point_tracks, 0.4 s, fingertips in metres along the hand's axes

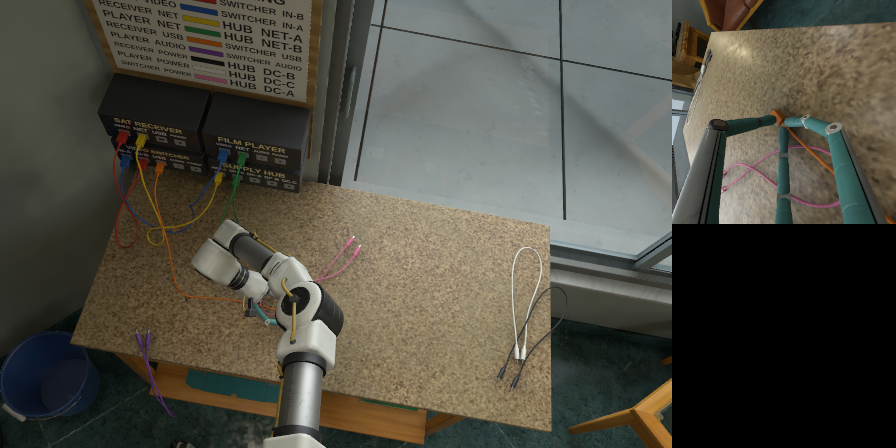R -96 236 1441, 62 52 58, -72 10 68, 12, tips 0 -20 200, 8 3 200, -8 4 200. Base. Camera 1419, 8 -44 -89
0: (264.5, 294.4, 1.372)
1: (301.5, 315.6, 1.430)
2: (293.1, 315.5, 1.452)
3 thumb: (0.000, -0.020, 0.200)
4 index: (0.008, 0.003, 0.200)
5 middle: (-0.008, 0.004, 0.200)
base: (0.000, 0.000, 0.000)

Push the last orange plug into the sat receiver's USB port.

0: (264.4, 294.4, 1.372)
1: (299.9, 315.6, 1.435)
2: (294.6, 315.5, 1.448)
4 index: (-0.004, 0.003, 0.195)
5 middle: (0.003, 0.000, 0.196)
